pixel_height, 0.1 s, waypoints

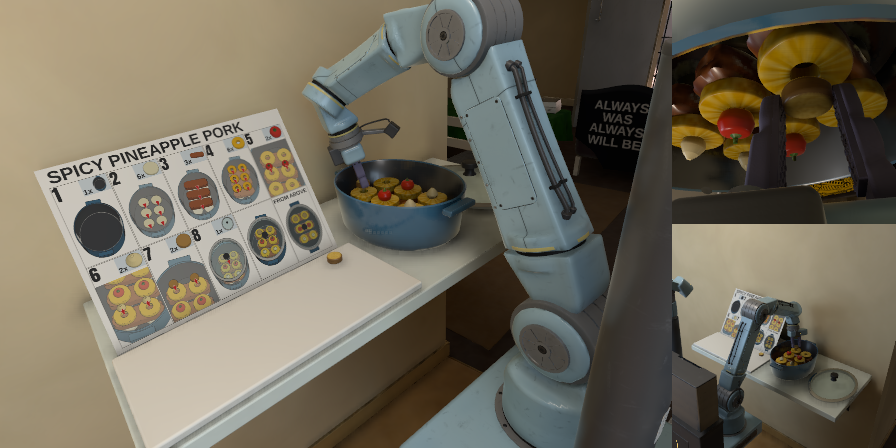R 20 332 829, 26 96 3, -14 1 99, 27. Camera 432, -5 46 89, 99 11 0

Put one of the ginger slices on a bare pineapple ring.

R363185087500500500496
